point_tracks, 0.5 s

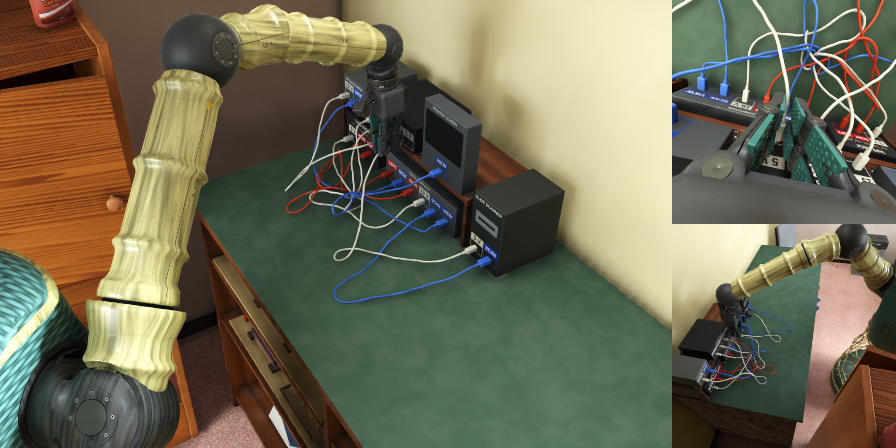R 109 -173 1633, 9 76 65, -49 -53 69, 10. Base. Camera 1862, -3 -78 -62
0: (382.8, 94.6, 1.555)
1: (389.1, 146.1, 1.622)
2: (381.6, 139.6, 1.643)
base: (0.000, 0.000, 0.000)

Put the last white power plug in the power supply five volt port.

0: (387.3, 93.5, 1.557)
1: (392.1, 144.0, 1.628)
2: (387.2, 139.7, 1.642)
